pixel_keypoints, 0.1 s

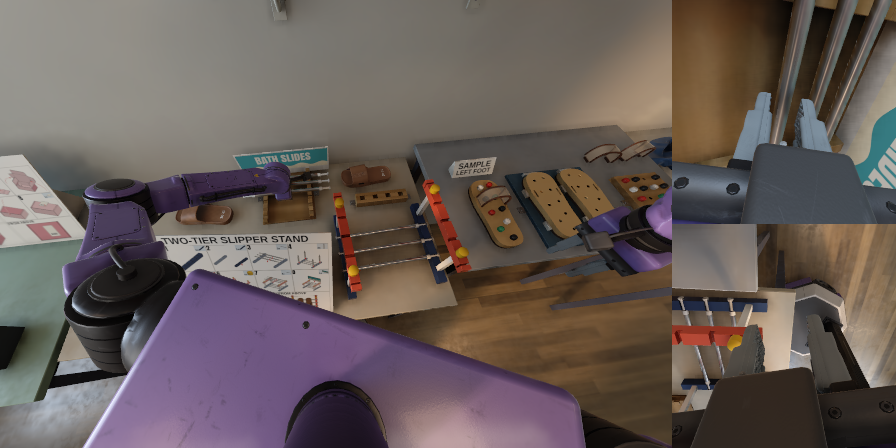R 460 70 446, 0 45 89, 36 83 -42, 40. L -186 -127 860, -5 3 100, -11 -99 2, 24. Base. Head 17 63. Camera 751, 0 -45 -89

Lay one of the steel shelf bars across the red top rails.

R801515501 L445441517 E499500
